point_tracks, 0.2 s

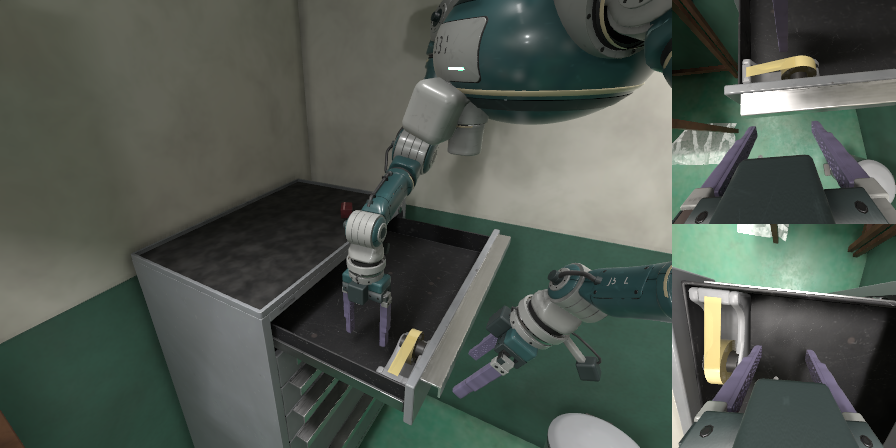R 61 215 711, 4 90 43, -84 -20 51, 64. L 220 241 592, -38 68 63, 55 -38 74, 80. Camera 1405, -5 -90 -43
0: (365.3, 280.9, 0.659)
1: (384.9, 339.1, 0.690)
2: (347.7, 324.0, 0.732)
10: (519.7, 333.7, 0.516)
11: (476.6, 349.9, 0.629)
12: (459.8, 391.2, 0.554)

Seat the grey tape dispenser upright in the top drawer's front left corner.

0: (360.8, 255.8, 0.643)
1: (384.8, 317.8, 0.670)
2: (340.2, 301.1, 0.721)
10: (538.3, 333.5, 0.500)
11: (490.6, 350.2, 0.613)
12: (475.3, 392.7, 0.538)
